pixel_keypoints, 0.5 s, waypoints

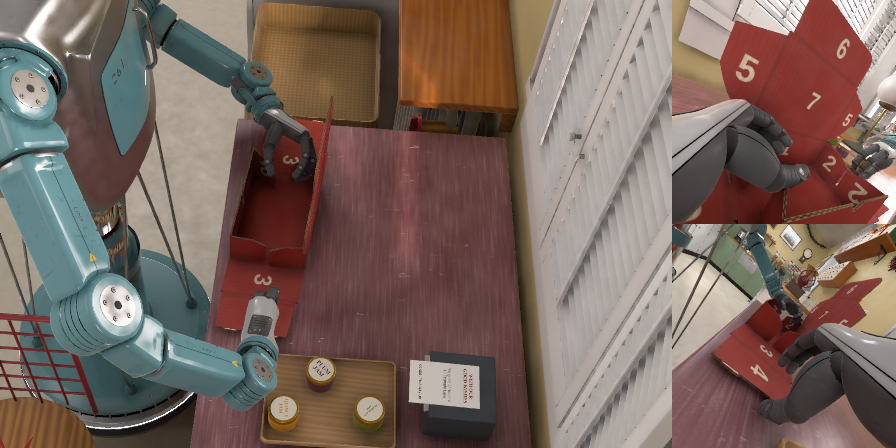R -127 172 1628, 1 19 98, 18 -97 19, 50, tips 15 15 124, 21 79 125, 4 79 125. L -98 -97 1775, -15 92 -36, -98 -9 19, 32, tips 22 -25 124, 21 -72 125, 5 -72 126. Base. Camera 2224, 6 -58 -81

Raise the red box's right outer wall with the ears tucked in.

R422638500423677500431618500t500500500i500499500m500500500 L457342503432423503461427502t493502500i500500500m499501500 B499500500
